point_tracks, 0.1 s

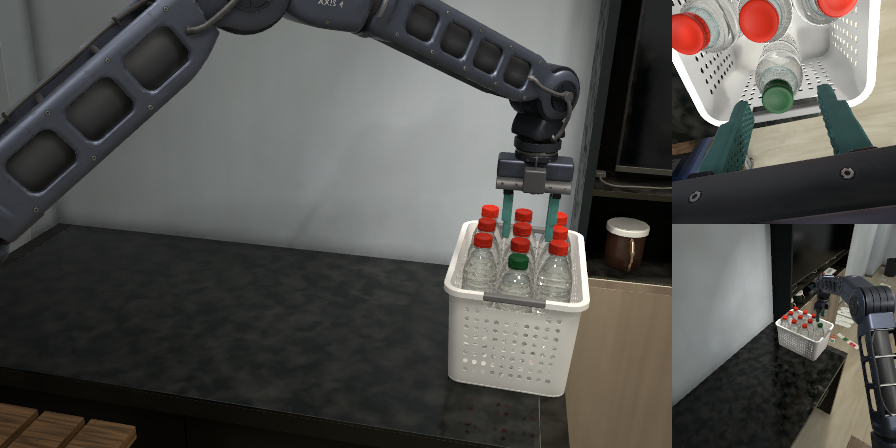R 304 11 1145, -1 93 36, 97 10 -22, 54. Camera 697, 1 -93 -37
0: (534.8, 157.3, 1.101)
1: (502.6, 227.8, 1.153)
2: (550.5, 232.4, 1.137)

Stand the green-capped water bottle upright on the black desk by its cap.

0: (534.1, 158.3, 1.101)
1: (502.2, 228.8, 1.153)
2: (550.1, 233.2, 1.137)
